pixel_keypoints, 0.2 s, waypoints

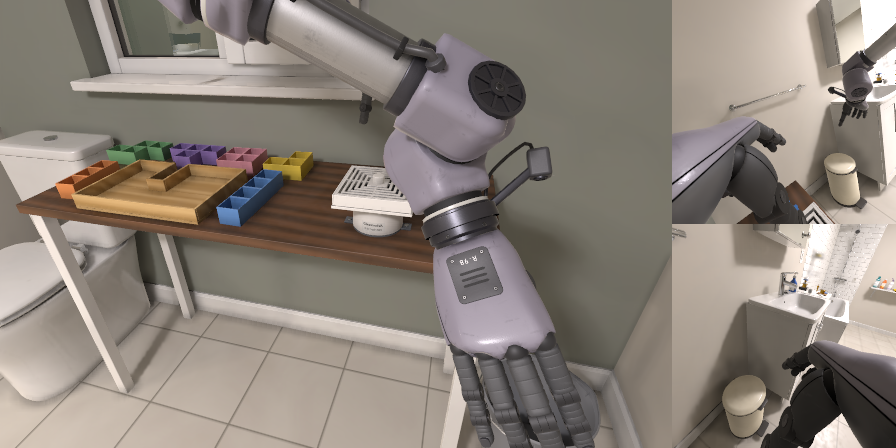R 180 133 339, 46 78 41, -11 51 -85, 96, tips 15 -12 123, 26 105 124, 5 106 125, -16 106 122, -40 102 103. L 98 -202 682, 8 100 0, -78 6 63, 96, tips 15 12 123, 26 -105 124, 5 -106 125, -11 -40 66, -27 -38 60. Base. Camera 427, -3 -86 -51

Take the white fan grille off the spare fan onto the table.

R662575499t500500500 L549232512522336546572333543t500500500i500500500m500500500r500500500l500500500 B500500500
